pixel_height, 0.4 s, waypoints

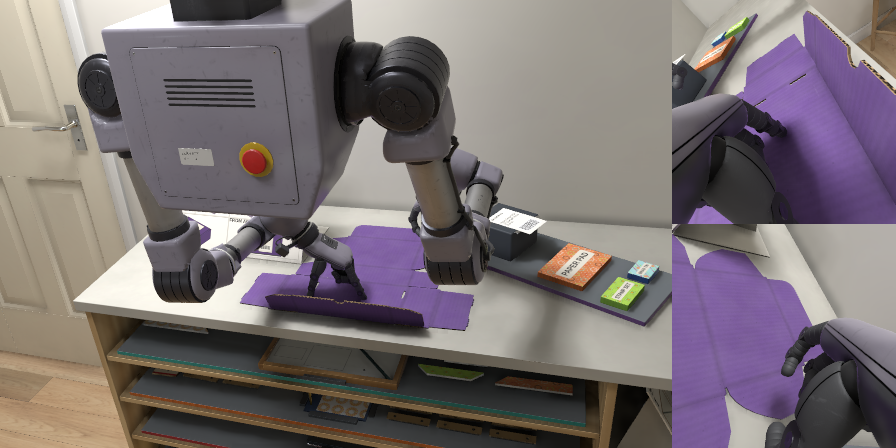R 151 757 1318, 3 99 -12, -39 12 91, 28, tips 15 17 108, 24 76 110, 5 43 74, -11 40 66, -27 37 59. L -66 817 1220, 1 100 -1, -99 1 14, 74, tips 16 15 122, 26 -105 125, 5 -44 74, -11 -40 66, -27 -37 60. Base. Camera 829, -4 47 88, 100 9 0

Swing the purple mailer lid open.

R440238030499519497501t500500500i500500500m500500500r500500499l500500499 L337297000500499501485t497494502i500500500m500500500r500500500l500500500 B500500500
